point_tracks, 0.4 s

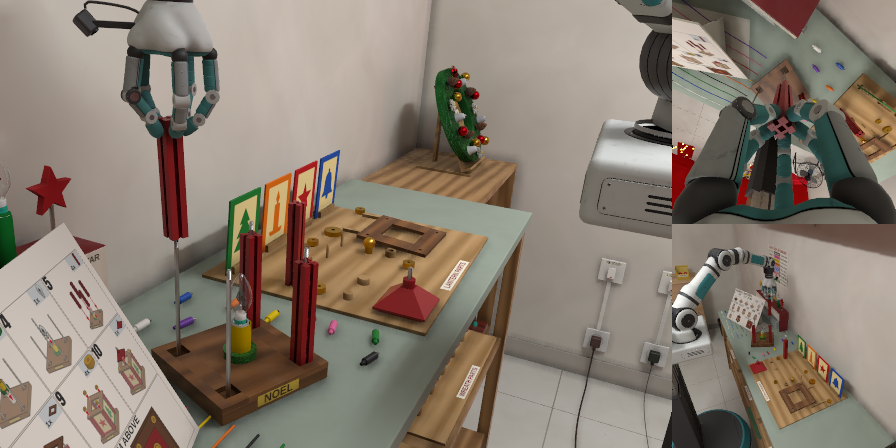R -206 -124 810, -7 94 33, 72 -18 66, 18, tips 0 -20 146, 17 -5 145, 9 13 144, -9 13 144, -16 -4 144. Base. Camera 526, 6 -94 -34
0: (169.5, 24.9, 0.770)
1: (157.4, 125.6, 0.798)
2: (184.7, 123.1, 0.823)
3: (0.000, -0.020, 0.146)
4: (0.017, -0.005, 0.145)
5: (0.009, 0.013, 0.144)
6: (-0.009, 0.013, 0.144)
7: (-0.016, -0.004, 0.144)
base: (0.000, 0.000, 0.000)

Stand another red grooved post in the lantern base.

0: (169.8, 31.2, 0.772)
1: (163.1, 130.9, 0.805)
2: (179.8, 129.3, 0.820)
3: (0.000, 0.004, 0.130)
4: (-0.009, -0.003, 0.127)
5: (0.012, -0.003, 0.137)
6: (-0.011, -0.006, 0.135)
7: (0.009, -0.003, 0.127)
